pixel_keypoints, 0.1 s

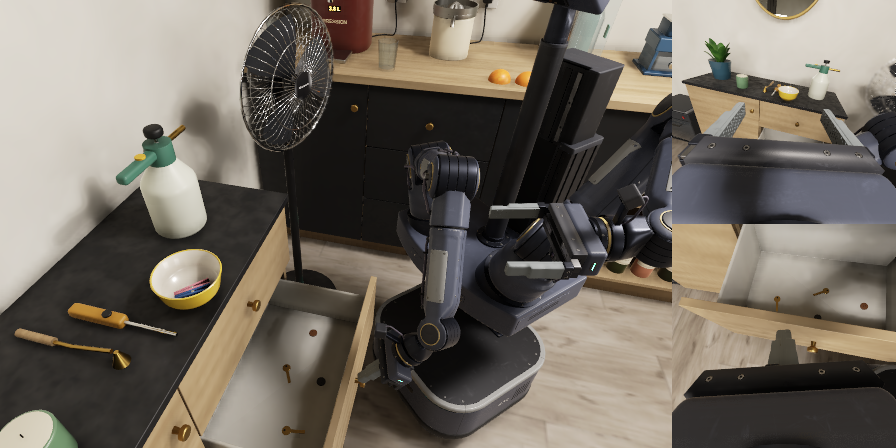R 64 348 966, -64 58 50, 0 -65 76, 0. L 258 22 643, -99 1 11, 7 -68 73, 110. Camera 1110, 0 -77 -64

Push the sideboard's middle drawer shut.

R566709522529747521530731526 L750520500659478500677569500
